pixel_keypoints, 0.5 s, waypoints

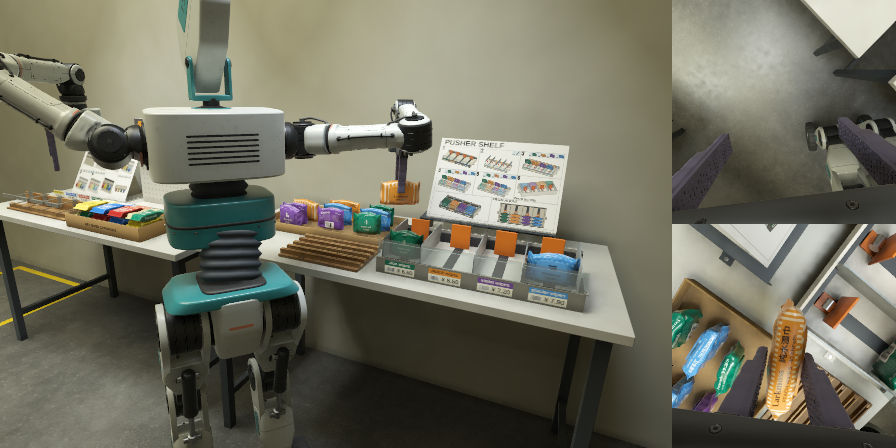R 217 -123 1496, -2 95 30, 4 30 -95, 40. L -759 -177 1326, -2 95 30, 91 -11 41, 128. Base. Camera 531, 2 -95 -30

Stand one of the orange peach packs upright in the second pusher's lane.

R565392499562443496564448502 L244351502277409502221413502 B500500370
